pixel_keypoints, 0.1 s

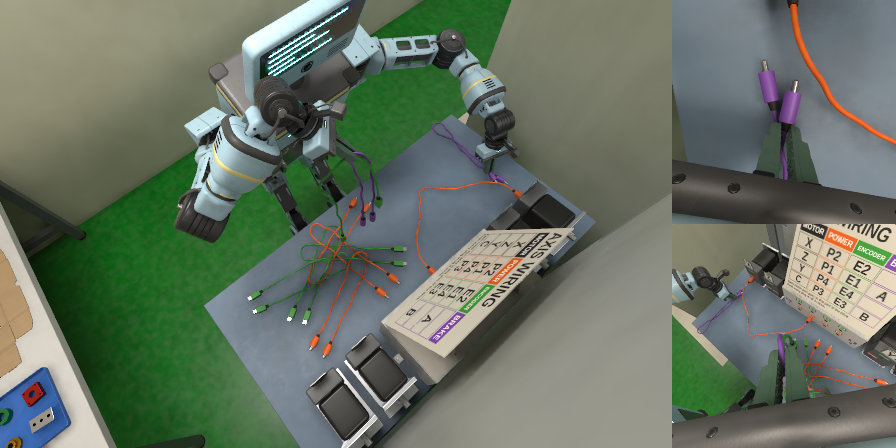R 33 -150 795, 67 32 67, 1 90 -44, 5. L 560 -201 1357, 15 61 78, -92 38 -11, 9. Base. Camera 1198, -7 -43 -90

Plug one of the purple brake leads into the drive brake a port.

R475352500514388498514400501 L656376491647417491652415489 B500500500
